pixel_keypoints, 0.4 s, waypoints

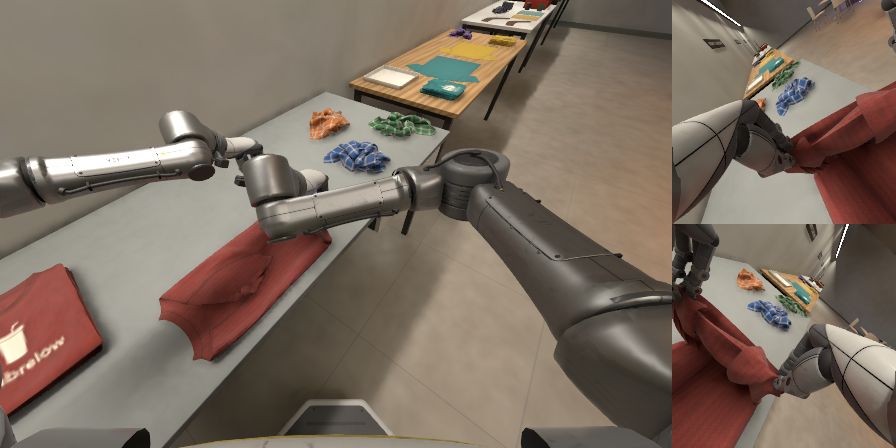R -63 -47 649, 7 55 83, 46 -75 46, 0, tips 17 41 135, 18 57 136, 5 53 136, -11 51 132. L -225 -142 733, 8 56 83, -57 70 -42, 2, tips 17 -39 135, 25 -56 136, 6 -58 137, -11 -52 132. Base. Head 0 49. Camera 1444, 0 -66 -75

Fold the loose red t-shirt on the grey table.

R467421500t504530487i503482493m500492495r500500499 L407375500421429502424423497t503471488i497516493m500510494r500501500 B408575498 E500500
